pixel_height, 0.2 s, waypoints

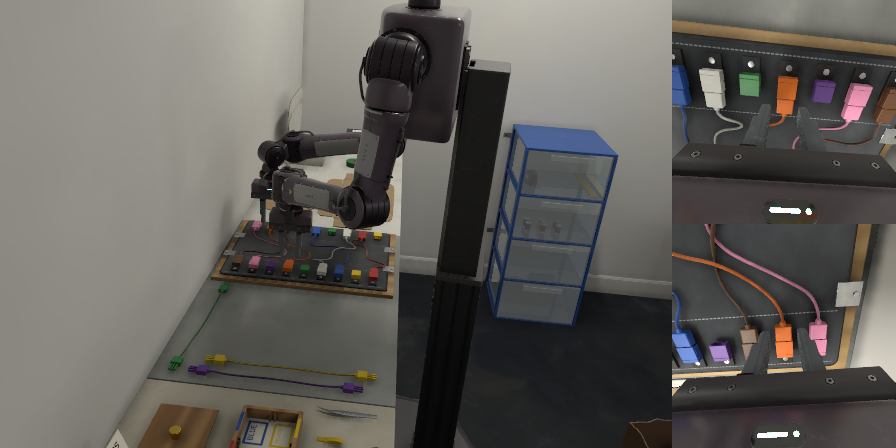R -155 787 1730, 0 100 0, -100 0 8, 32. L -81 785 1518, 0 100 1, -100 0 9, 32. Base. Camera 852, 2 42 91, 100 -6 0

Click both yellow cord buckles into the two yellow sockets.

R266217080501487499500 L290251081500486500500 B500500500
